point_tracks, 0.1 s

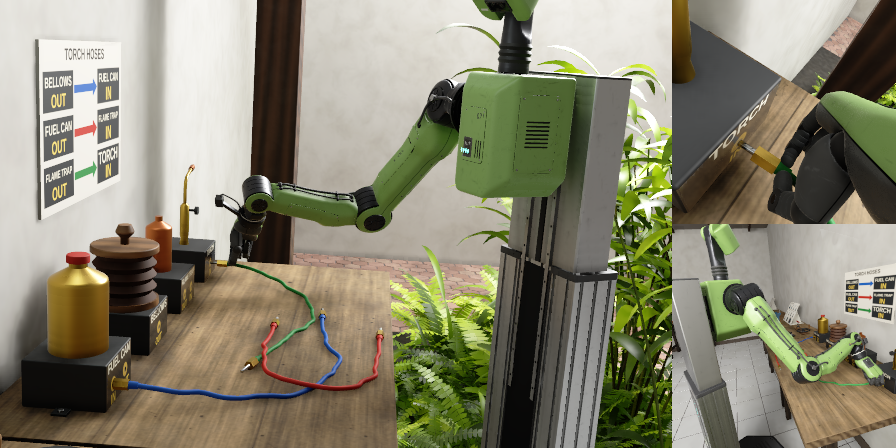R -255 104 2013, -25 96 8, -11 -11 99, 0, tips 18 34 107, 19 54 109, 6 45 62, -10 43 55. Base. Camera 558, 6 -98 -21
0: (242.1, 218.3, 2.004)
1: (230.1, 266.6, 2.003)
2: (230.2, 265.3, 2.023)
3: (0.018, 0.034, 0.107)
4: (0.019, 0.054, 0.109)
5: (0.006, 0.045, 0.062)
6: (-0.010, 0.043, 0.055)
base: (0.000, 0.000, 0.000)

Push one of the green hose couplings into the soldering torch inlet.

0: (245.5, 219.4, 2.006)
1: (227.9, 266.1, 2.002)
2: (227.9, 264.8, 2.022)
3: (0.020, 0.050, 0.098)
4: (0.021, 0.040, 0.099)
5: (0.006, 0.045, 0.063)
6: (-0.010, 0.042, 0.055)
